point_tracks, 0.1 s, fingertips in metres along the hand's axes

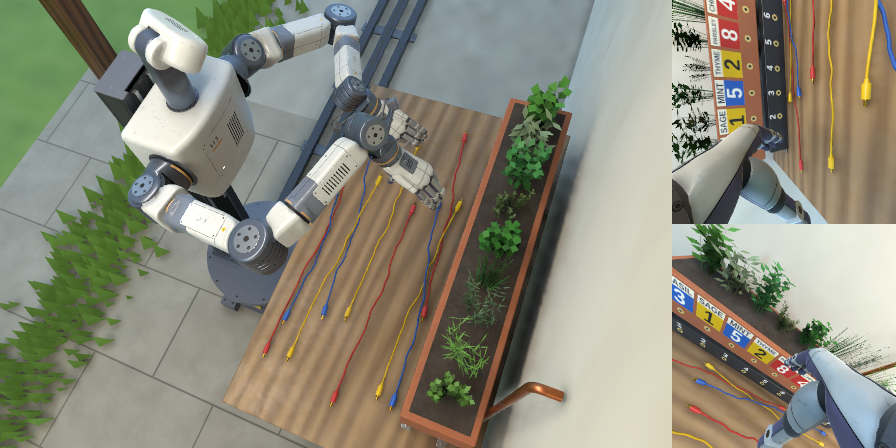R 183 -85 1234, 10 42 90, 91 32 -25, 96, tips 15 -12 123, 21 106 124, 4 106 125, -13 107 122, -28 104 102. L 197 -275 1525, 57 -13 81, -58 -76 29, 96, tips 15 12 123, 21 -106 124, 4 -106 125, -13 -107 122, -28 -104 102. Base. Camera 1422, -10 -42 -90
0: (415.6, 159.1, 1.126)
1: (390.4, 179.1, 1.249)
2: (437.9, 194.2, 1.219)
3 thumb: (0.015, -0.012, 0.123)
4 index: (0.021, 0.106, 0.124)
5 middle: (0.004, 0.106, 0.125)
6 ring: (-0.013, 0.107, 0.122)
7 little: (-0.028, 0.104, 0.102)
10: (383.1, 126.2, 1.428)
11: (391.5, 112.8, 1.542)
12: (416.4, 141.6, 1.509)
13 thumb: (0.015, 0.012, 0.123)
14 index: (0.021, -0.106, 0.124)
15 middle: (0.004, -0.106, 0.125)
16 ring: (-0.013, -0.107, 0.122)
17 little: (-0.028, -0.104, 0.102)
base: (0.000, 0.000, 0.000)

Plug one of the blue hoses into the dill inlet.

0: (415.5, 158.9, 1.125)
1: (390.3, 178.9, 1.248)
2: (437.8, 194.0, 1.219)
10: (378.2, 139.2, 1.422)
11: (390.2, 124.9, 1.533)
12: (414.6, 153.6, 1.494)
